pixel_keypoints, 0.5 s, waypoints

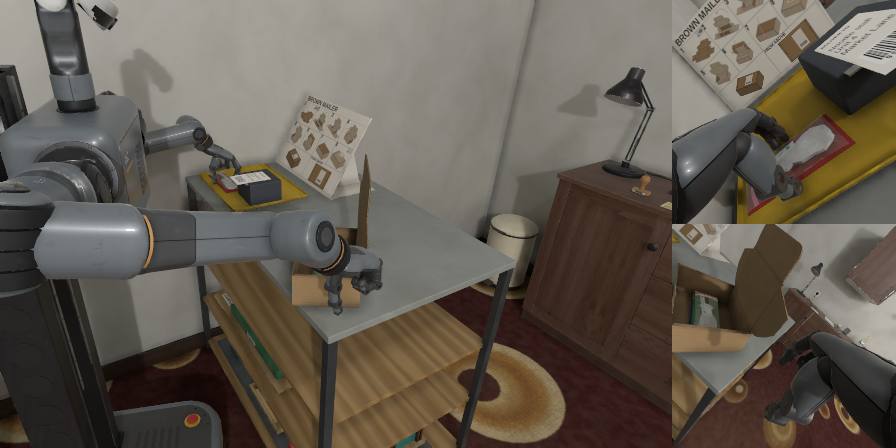R 31 129 801, 6 83 55, 72 -42 56, 39, tips 17 8 124, 27 84 125, 6 44 75, -13 40 67. L -396 -163 1596, -5 88 47, -84 22 -50, 57, tips 17 -10 124, 27 -84 125, 6 -83 124, -13 -40 61. Base. Camera 1447, 5 -89 -46

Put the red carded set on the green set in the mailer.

R514525501504619499528592503t500500500i500500500m500500500r500500500 L387369490381420493397416488t500490500i500503500m500504499r500499496 B500500500
